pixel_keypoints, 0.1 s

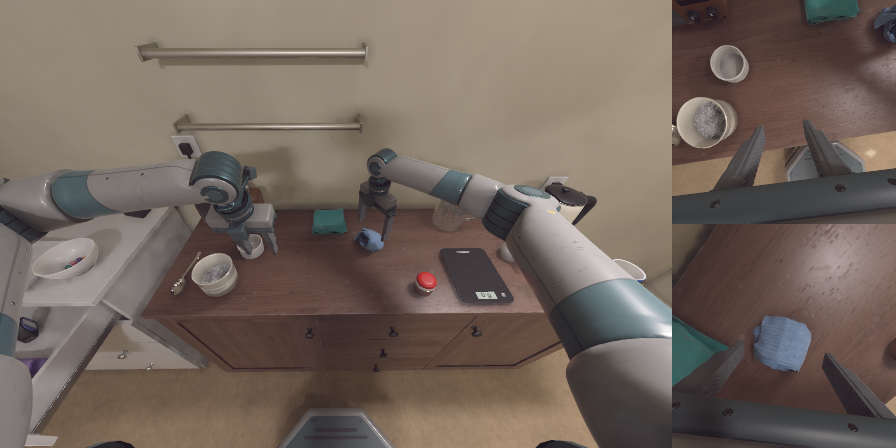R 134 12 823, 0 72 69, 57 57 -59, 115. L -198 66 596, 1 56 83, 100 0 -1, 57. Base. Head 0 44. Camera 788, 0 -72 -70

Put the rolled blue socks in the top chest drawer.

R538475524523495521547528524 L410498500 B500500500
